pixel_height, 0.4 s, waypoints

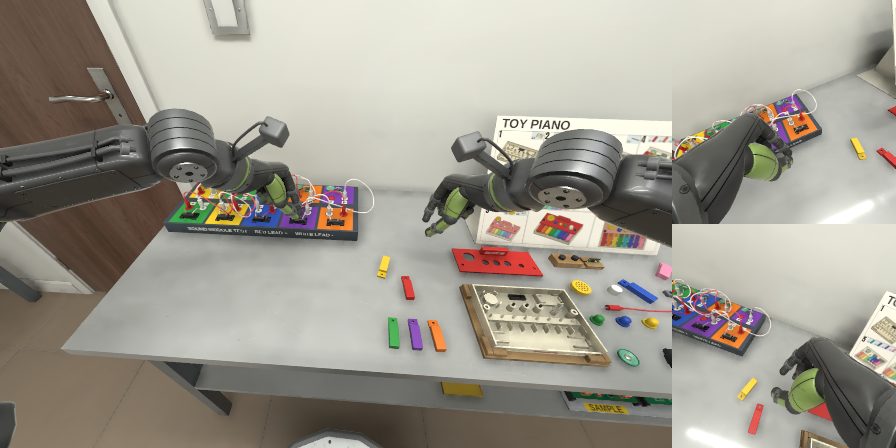R 173 312 348, -36 93 4, 11 0 99, 11, tips 15 28 124, 15 65 125, 7 44 74, -10 40 66, -21 39 60. L -75 305 370, 39 92 -4, -9 -1 -100, 0, tips 15 -42 123, 18 -53 126, 7 -44 68, -10 -41 60, -22 -40 55. Base. Head 6 42. Camera 466, 0 67 74, 100 0 0

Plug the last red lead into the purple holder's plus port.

R429222154500500500501t500500501i500500500m500500500r500500500l500500500 L295211161500500500500t500497499i501502499m500500499l500500500 B508412463
